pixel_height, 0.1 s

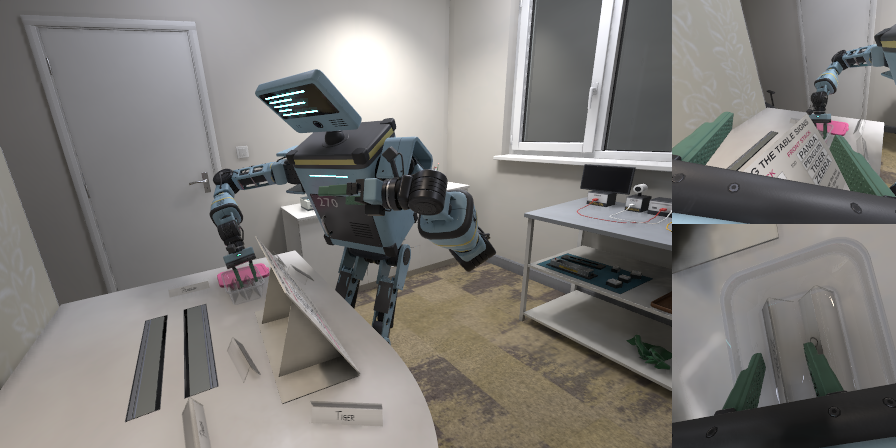R -375 538 1125, 30 89 -34, -89 14 -42, 45. L -7 157 747, -86 7 50, 49 39 78, 110. Base. Camera 580, -2 29 96, 100 8 0

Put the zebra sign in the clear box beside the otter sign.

R246272078500500500500 L337195423 B500500500
